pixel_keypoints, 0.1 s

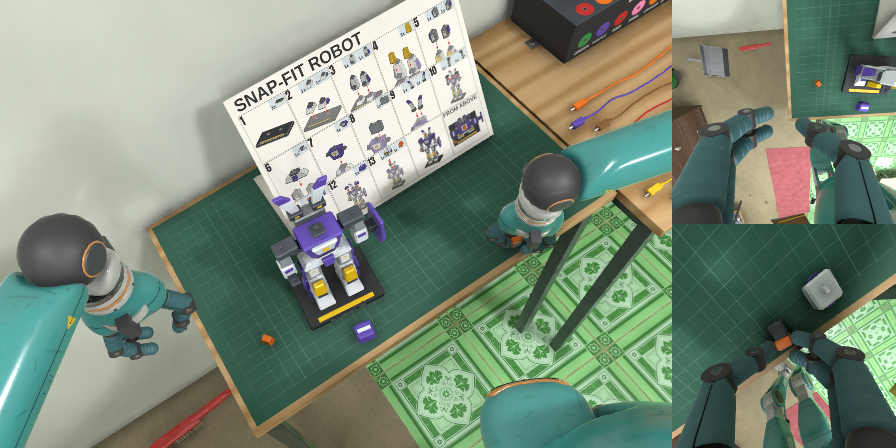R 300 30 943, 11 35 93, 99 -1 -12, 14, tips 0 -17 145, 12 16 146, -12 13 146. L -220 136 719, 11 47 88, 90 -43 11, 24, tips 0 21 146, 12 -19 146, -12 -20 147. Base. Camera 898, -12 -47 -88

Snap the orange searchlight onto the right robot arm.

R694486500672525499685525501t500508497i500494497m500496498 L284609500340649500312670500t500500500i500500500m500500500
